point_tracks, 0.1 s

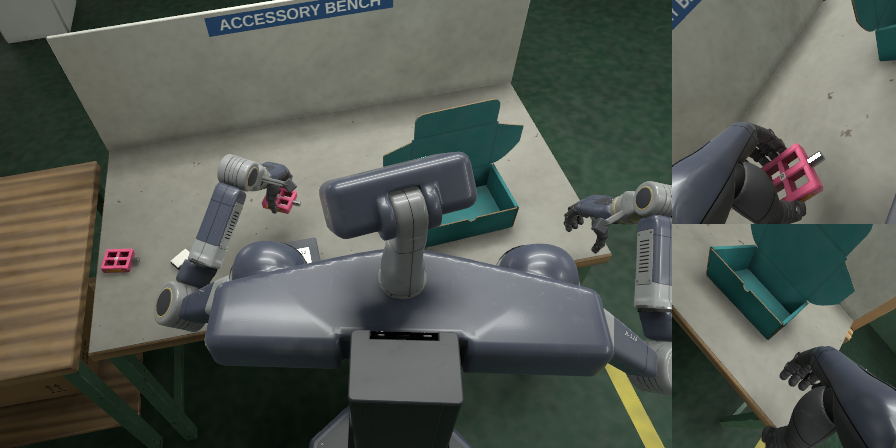R 557 29 1242, 10 66 74, -44 -64 63, 60, tips 15 9 125, 21 84 125, 4 84 125, -13 85 122, -28 87 109. L -139 -65 1374, 6 60 79, -34 76 -55, 56, tips 15 -11 125, 21 -82 125, 4 -82 125, -12 -82 122, -28 -78 109. Base. Camera 1172, -6 -60 -79
0: (595.6, 198.5, 1.153)
1: (595.3, 247.5, 1.217)
2: (569.9, 224.3, 1.267)
3: (0.015, 0.009, 0.125)
4: (0.021, 0.084, 0.125)
5: (0.004, 0.084, 0.125)
6: (-0.013, 0.085, 0.122)
7: (-0.028, 0.087, 0.109)
10: (271.9, 163.8, 1.279)
11: (273.0, 208.3, 1.353)
12: (285.0, 186.0, 1.395)
13: (0.015, -0.011, 0.125)
14: (0.021, -0.082, 0.125)
15: (0.004, -0.082, 0.125)
16: (-0.012, -0.082, 0.122)
17: (-0.028, -0.078, 0.109)
base: (0.000, 0.000, 0.000)

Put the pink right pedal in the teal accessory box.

0: (595.7, 198.6, 1.153)
1: (595.3, 247.6, 1.217)
2: (569.9, 224.4, 1.267)
10: (294.9, 167.3, 1.267)
11: (296.5, 210.1, 1.344)
12: (304.9, 191.7, 1.379)
13: (0.016, -0.054, 0.113)
14: (0.021, -0.057, 0.120)
15: (0.005, -0.069, 0.122)
16: (-0.011, -0.075, 0.121)
17: (-0.027, -0.077, 0.109)
